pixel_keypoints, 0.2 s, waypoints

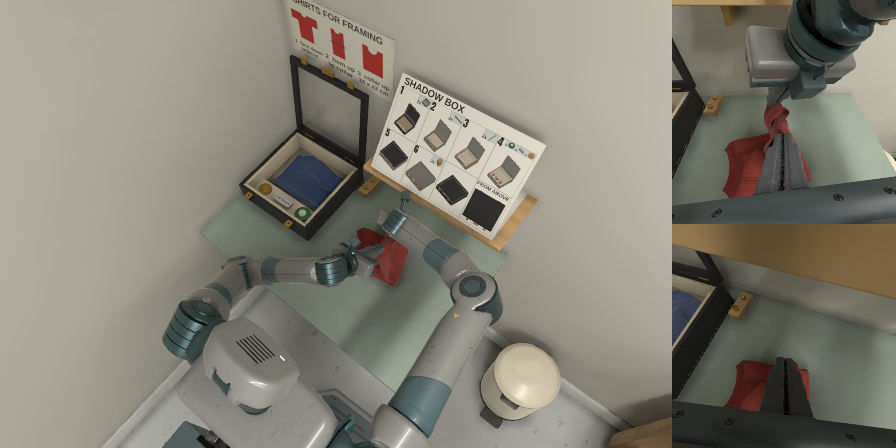R 203 -2 1595, 12 -1 99, 91 40 -11, 3. L 134 79 1523, 58 -19 79, 77 43 -46, 3. Base. Camera 1565, -9 -49 -87

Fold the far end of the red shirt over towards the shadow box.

R568502492566501493570503493 L532556488552541491549539488 B500500500
